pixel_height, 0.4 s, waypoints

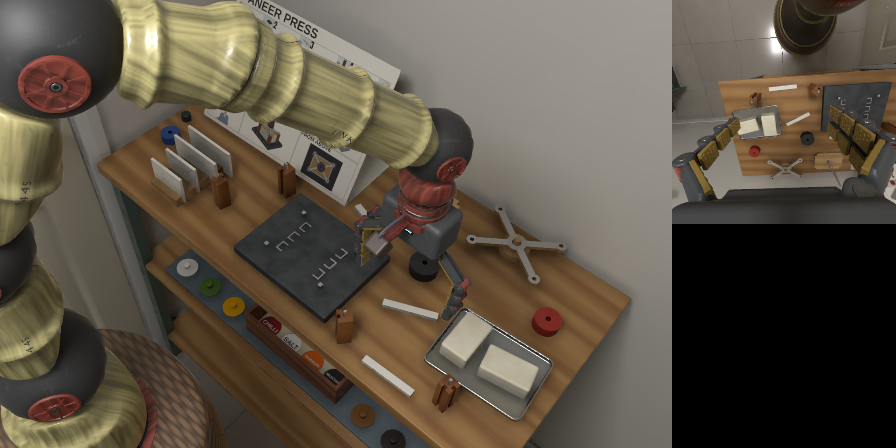R 126 807 538, 0 100 0, -73 0 68, 132. Base. Camera 1081, 2 78 62, 100 -3 0

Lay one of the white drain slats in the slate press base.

R405284274 B529496501
